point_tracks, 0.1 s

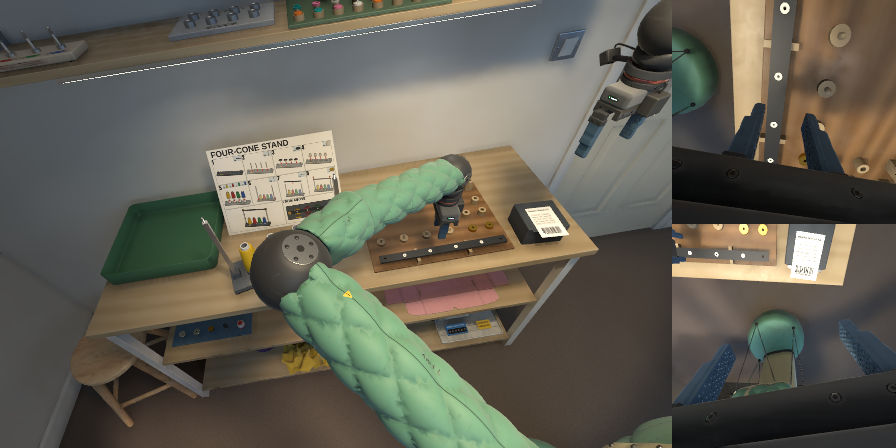R 542 -167 647, 10 66 75, 91 -36 19, 110. L 300 13 931, 10 66 75, -1 -75 66, 40. Base. Camera 855, -11 -66 -75
0: (640.8, 81.0, 0.558)
1: (579.9, 150.2, 0.635)
2: (628.7, 130.1, 0.660)
10: (445.3, 197.9, 0.841)
11: (436.7, 220.0, 0.950)
12: (441.4, 235.6, 0.911)
base: (0.000, 0.000, 0.000)

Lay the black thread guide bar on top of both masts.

0: (640.6, 81.1, 0.558)
1: (579.8, 150.2, 0.635)
2: (628.6, 130.1, 0.660)
10: (450.3, 206.0, 0.855)
11: (440.5, 226.9, 0.964)
12: (447.3, 242.4, 0.925)
